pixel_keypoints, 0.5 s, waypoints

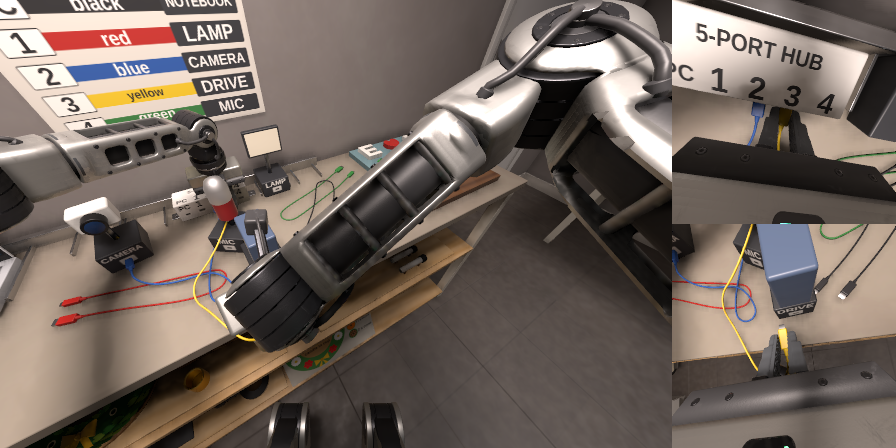R -115 107 374, -32 23 92, 83 -40 39, 11. L -286 -55 601, -5 62 78, 87 -36 34, 15. Base. Head 0 46. Camera 422, 0 -70 -72

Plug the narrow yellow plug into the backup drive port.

R435599501425598507436589495 L375410510396462506388466515 B500500500 E499500
